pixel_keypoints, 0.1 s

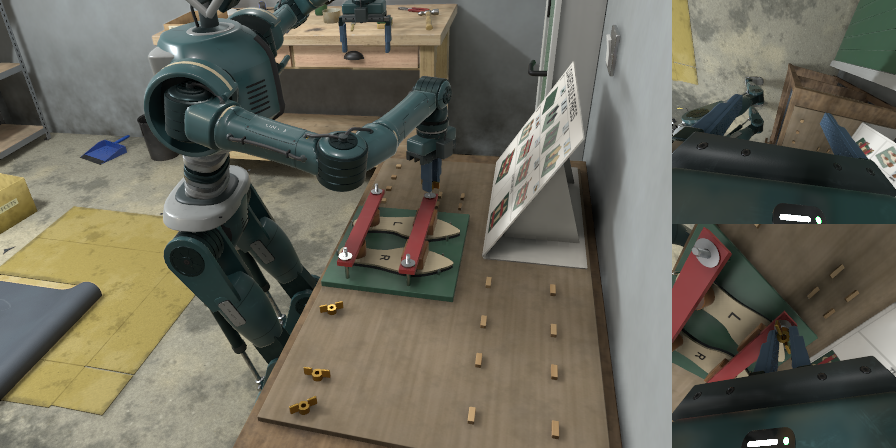R 210 -89 1289, 8 84 53, 73 -41 55, 16. L 83 -484 1602, 8 84 53, 96 8 -27, 110. Base. Camera 730, -8 -85 -53

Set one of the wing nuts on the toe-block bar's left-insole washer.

R594367502589445504598438500 L527168500 B500500500
